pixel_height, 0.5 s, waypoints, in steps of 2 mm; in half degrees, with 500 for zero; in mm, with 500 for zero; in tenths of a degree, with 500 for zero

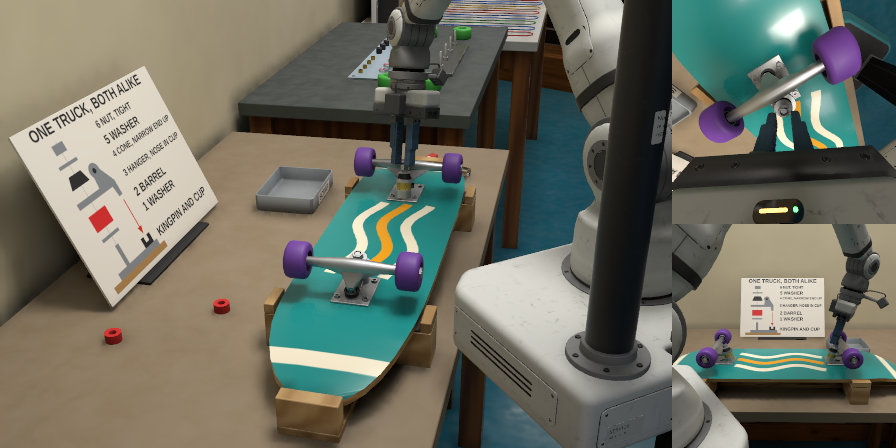R 104 522 1375, -7 97 -24, 77 -10 -63, 18. Base. Camera 1489, -1 43 90, 100 3 0

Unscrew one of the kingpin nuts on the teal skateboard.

R401161479494568484492 B500500500
